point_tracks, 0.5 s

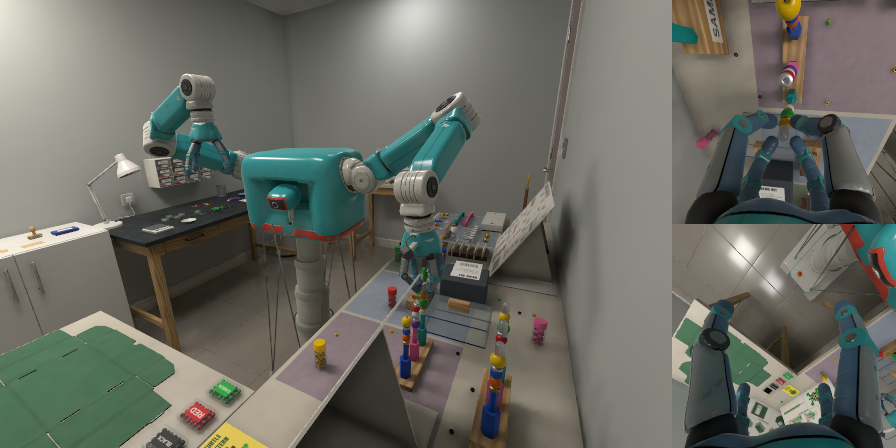R -360 -160 910, 5 95 30, 85 12 -52, 126, tips 0 -73 123, 72 0 123, 0 72 123, -72 0 123. L 190 132 681, 14 96 23, -96 19 -21, 23, tips 0 18 123, 19 0 123, 0 -18 123, -19 0 123. Base. Camera 496, -5 -95 -29
0: (203.0, 124.0, 0.874)
1: (194.4, 166.9, 0.948)
2: (227.1, 168.3, 0.872)
3: (0.000, -0.073, 0.123)
4: (0.072, 0.000, 0.123)
5: (0.000, 0.072, 0.123)
6: (-0.072, 0.000, 0.123)
10: (418.9, 231.1, 0.654)
11: (414.2, 286.6, 0.677)
12: (432.2, 282.0, 0.686)
13: (0.000, 0.018, 0.123)
14: (0.019, 0.000, 0.123)
15: (0.000, -0.018, 0.123)
16: (-0.019, 0.000, 0.123)
base: (0.000, 0.000, 0.000)

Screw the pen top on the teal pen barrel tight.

0: (203.0, 124.0, 0.875)
1: (194.4, 166.9, 0.948)
2: (227.1, 168.3, 0.872)
10: (425.7, 232.1, 0.647)
11: (414.4, 286.5, 0.676)
12: (432.6, 283.4, 0.686)
